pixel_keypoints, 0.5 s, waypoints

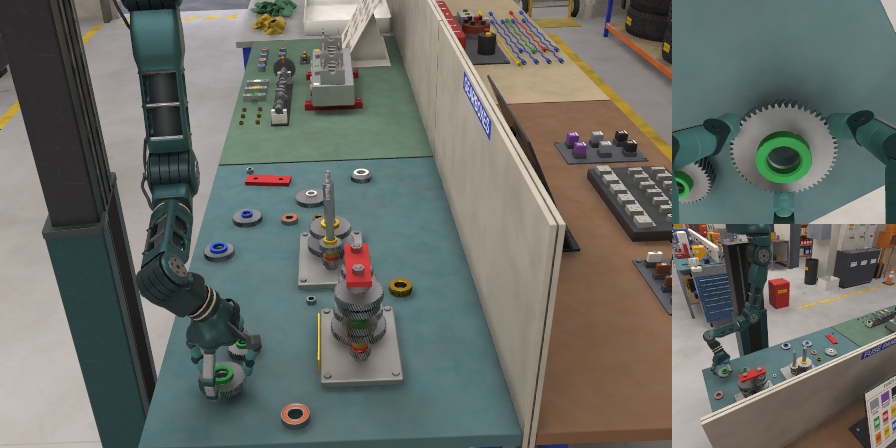R -203 271 1294, 3 87 50, -92 22 -33, 73, tips 0 -45 152, 39 22 152, -39 23 152. Base. Camera 914, -4 -87 -50

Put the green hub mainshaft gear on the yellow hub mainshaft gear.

R434495558457567557420589553t500540484i453472472m547473474 B500500500
